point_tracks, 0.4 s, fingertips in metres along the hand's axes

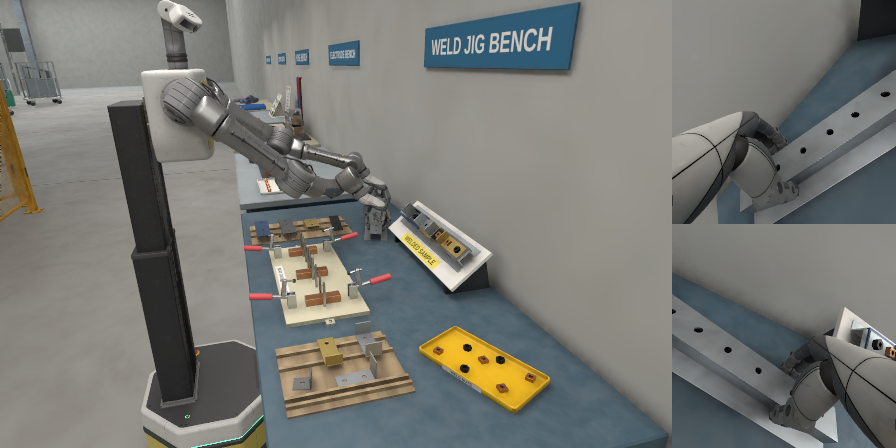R 164 10 1727, 3 93 36, 99 2 -11, 39, tips 14 22 134, 26 77 136, 7 78 135, -11 44 65. L 192 -85 1973, 2 93 35, -99 -2 11, 39, tips 14 -22 134, 26 -77 135, 7 -77 135, -11 -43 65. Base. Camera 649, -3 -93 -36
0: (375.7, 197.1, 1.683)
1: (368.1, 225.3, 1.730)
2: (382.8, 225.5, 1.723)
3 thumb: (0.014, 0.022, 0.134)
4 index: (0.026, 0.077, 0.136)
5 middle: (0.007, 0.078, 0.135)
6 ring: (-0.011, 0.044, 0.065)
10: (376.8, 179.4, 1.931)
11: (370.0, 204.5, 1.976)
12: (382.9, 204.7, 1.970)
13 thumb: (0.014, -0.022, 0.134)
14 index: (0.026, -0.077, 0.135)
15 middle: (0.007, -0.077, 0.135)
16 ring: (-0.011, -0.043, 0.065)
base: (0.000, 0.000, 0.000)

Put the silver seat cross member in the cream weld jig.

0: (375.4, 193.4, 1.678)
1: (369.8, 221.8, 1.723)
2: (380.8, 222.0, 1.718)
3 thumb: (0.019, 0.067, 0.115)
4 index: (0.023, 0.053, 0.129)
5 middle: (0.006, 0.056, 0.127)
6 ring: (-0.011, 0.046, 0.061)
10: (376.4, 176.4, 1.925)
11: (371.3, 201.7, 1.970)
12: (381.1, 201.8, 1.965)
13 thumb: (0.019, -0.066, 0.117)
14 index: (0.024, -0.054, 0.128)
15 middle: (0.006, -0.057, 0.127)
16 ring: (-0.011, -0.045, 0.061)
